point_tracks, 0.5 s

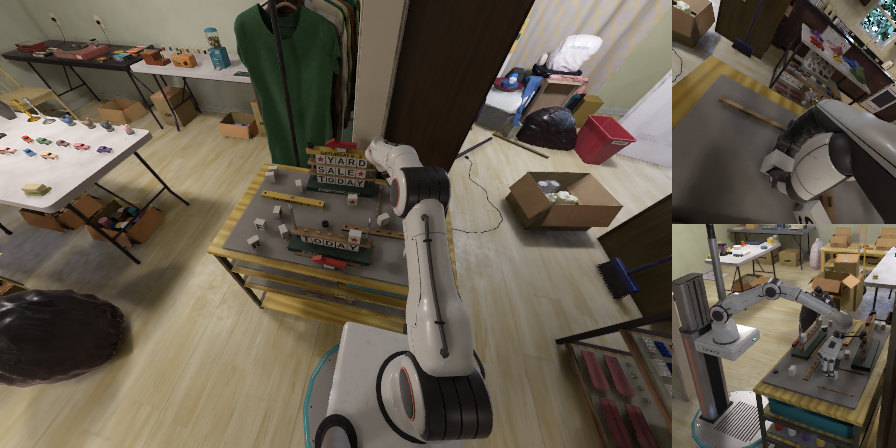R 288 -76 999, 0 61 79, 90 34 -26, 21, tips 21 43 176, 34 85 178, 10 86 177, -14 57 86, -30 58 77. Base. Head 13 52. Camera 799, 0 -61 -79
0: (406.3, 185.8, 0.904)
1: (395.0, 204.4, 1.004)
2: (404.1, 207.3, 0.993)
3: (0.021, 0.043, 0.176)
4: (0.034, 0.085, 0.178)
5: (0.010, 0.086, 0.177)
6: (-0.014, 0.057, 0.086)
7: (-0.030, 0.058, 0.077)
base: (0.000, 0.000, 0.000)
head: (0.224, 0.914)

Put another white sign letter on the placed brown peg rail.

0: (405.9, 180.4, 0.870)
1: (395.9, 200.9, 0.967)
2: (401.9, 202.5, 0.962)
3: (0.023, 0.068, 0.168)
4: (0.032, 0.071, 0.173)
5: (0.009, 0.074, 0.172)
6: (-0.014, 0.059, 0.081)
7: (-0.030, 0.059, 0.073)
head: (0.222, 0.914)
